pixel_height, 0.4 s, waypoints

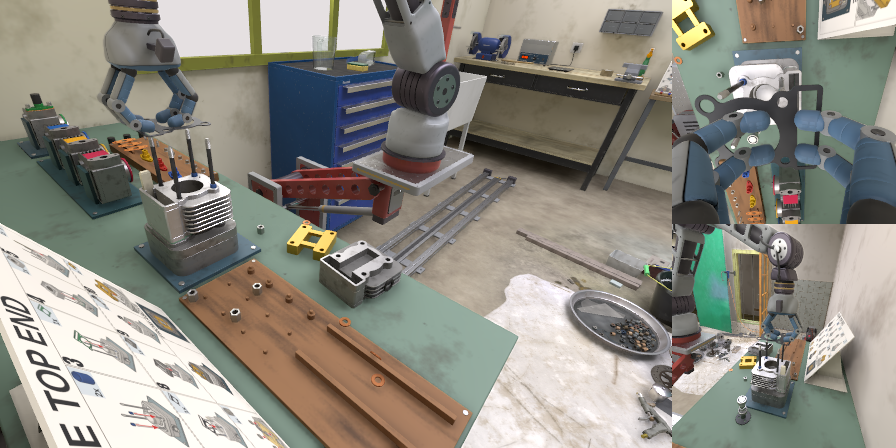R -277 183 553, -2 100 -1, -67 -3 -74, 21, tips 19 -19 130, 18 17 130, -18 18 130, -18 -17 130. Camera 445, 4 53 85, 100 -7 0

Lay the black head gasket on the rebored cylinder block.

R159141240501499499485t500501500i500496498m500495498r500504498
